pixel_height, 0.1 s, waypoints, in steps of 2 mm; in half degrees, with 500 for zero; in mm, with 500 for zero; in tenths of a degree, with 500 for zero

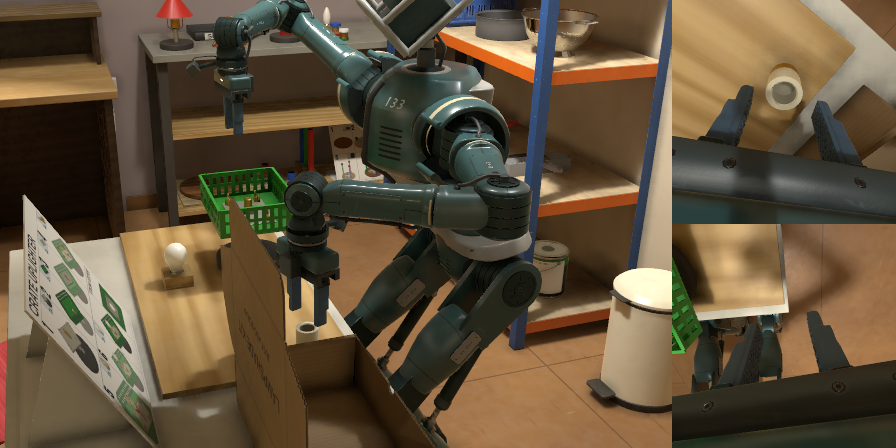R -227 549 1842, -1 100 -1, -44 1 90, 44. L -46 692 1253, -1 100 0, 64 1 -77, 58. Base. Camera 1522, 0 39 92, 100 0 0

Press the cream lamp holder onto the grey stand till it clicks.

R231124486501500501500 L306310415 B500500500
